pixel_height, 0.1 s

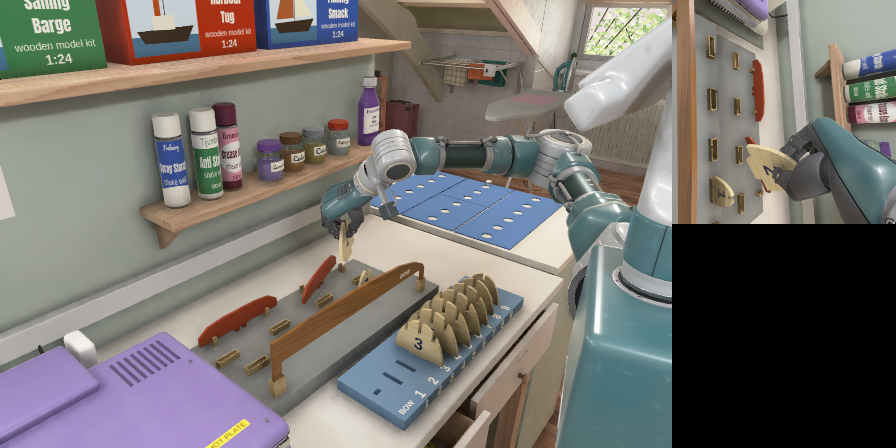R 17 453 925, 10 88 47, -99 11 1, 0, tips 16 39 123, 20 56 126, 4 53 125, -12 49 122, -28 59 109. Base. Camera 686, 0 42 91, 100 0 0

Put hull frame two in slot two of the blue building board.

R352238233499481501499t502518492i500487495m500494497r499499499l500500500 B500500500
